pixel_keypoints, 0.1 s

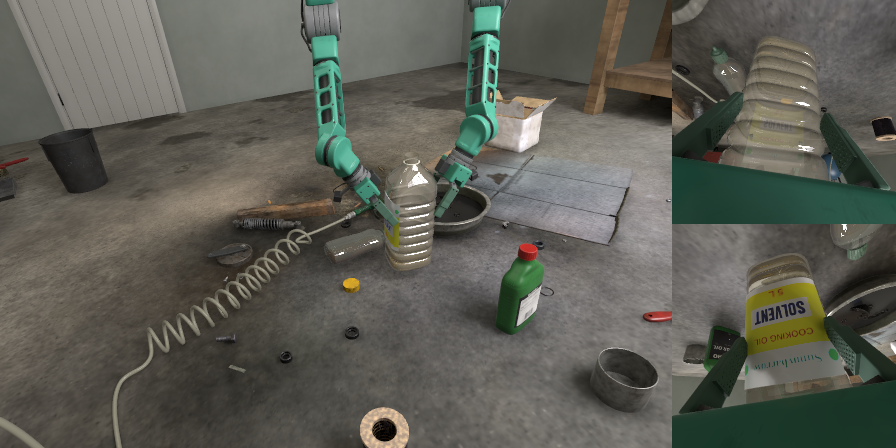R 146 -34 1135, 63 63 45, -16 -47 87, 102. L 276 -57 1160, -46 83 31, 16 43 -89, 104. Base. Camera 772, -9 -86 -51

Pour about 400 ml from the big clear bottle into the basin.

R526439498558494501546467494 L615417488599483486584459488 B472508507
